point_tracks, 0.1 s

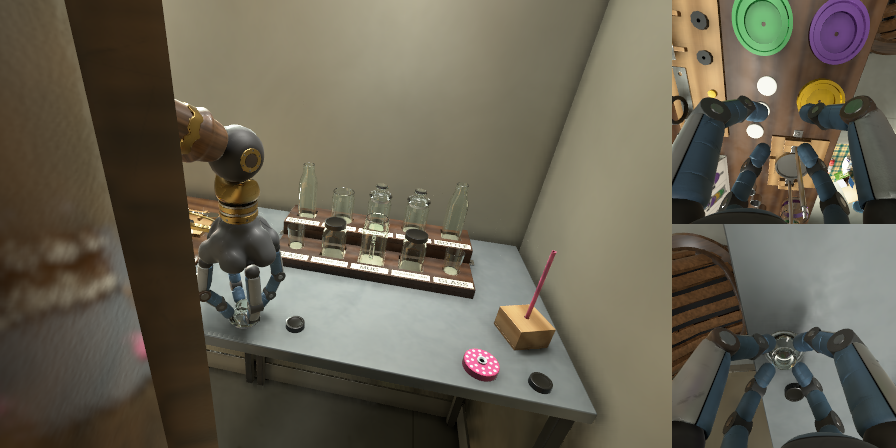R -167 146 670, -7 88 46, 87 -17 47, 36, tips 0 -27 179, 28 0 179, 0 29 179, -30 0 179. L -520 -77 762, -7 88 46, 65 40 -65, 59, tips 0 39 179, 40 0 179, 0 -39 179, -39 0 179. Base. Camera 493, 7 -88 -47
0: (239.9, 247.2, 0.614)
1: (227.3, 307.8, 0.657)
2: (257.9, 299.3, 0.683)
3: (0.000, -0.027, 0.179)
4: (0.028, 0.000, 0.179)
5: (0.000, 0.029, 0.179)
6: (-0.030, 0.000, 0.179)
10: (68.5, 127.3, 0.707)
11: (87.9, 192.1, 0.737)
12: (79.8, 179.5, 0.788)
13: (0.000, 0.039, 0.179)
14: (0.040, 0.000, 0.179)
15: (0.000, -0.039, 0.179)
16: (-0.039, 0.000, 0.179)
base: (0.000, 0.000, 0.000)

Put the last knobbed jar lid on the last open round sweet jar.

0: (239.7, 247.2, 0.614)
1: (233.2, 306.1, 0.662)
2: (252.1, 300.8, 0.678)
3: (0.000, -0.021, 0.179)
4: (0.022, 0.000, 0.179)
5: (0.000, 0.023, 0.179)
6: (-0.025, 0.000, 0.179)
10: (68.6, 127.4, 0.707)
11: (88.0, 192.1, 0.737)
12: (79.9, 179.5, 0.788)
15: (0.000, -0.040, 0.179)
16: (-0.040, 0.000, 0.179)
